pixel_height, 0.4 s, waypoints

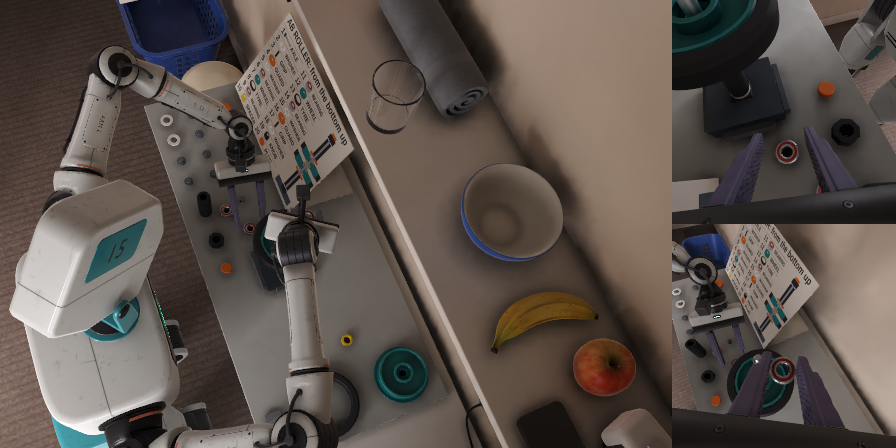R 95 1215 544, 13 79 60, 98 -1 -20, 33. L -25 1516 651, 15 79 -60, -97 0 -25, 53. Base. Camera 1586, 12 91 39, 99 -13 0

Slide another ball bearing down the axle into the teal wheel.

R291202378500492501468 L249220069 B500500500
